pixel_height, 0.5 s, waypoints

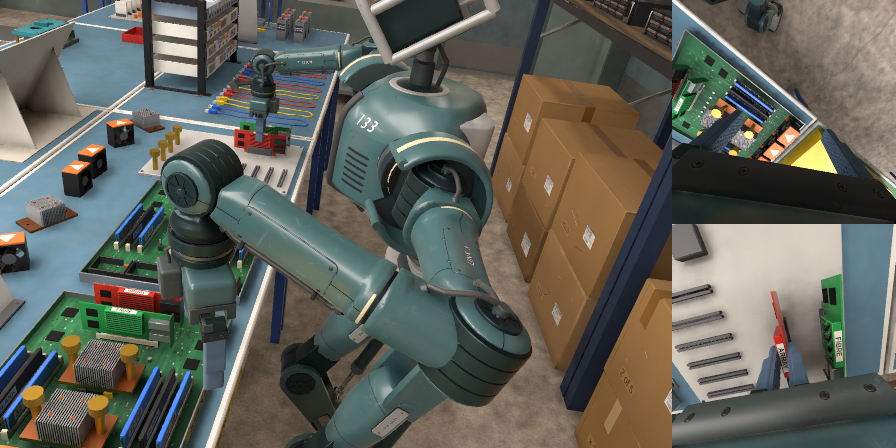R -140 621 1514, 0 100 2, 9 -2 100, 11. L -98 461 497, 0 100 0, 37 0 -93, 110. Base. Camera 679, 6 50 86, 99 -12 0

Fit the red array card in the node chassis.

R259128081500500500489 L202339218 B500500500
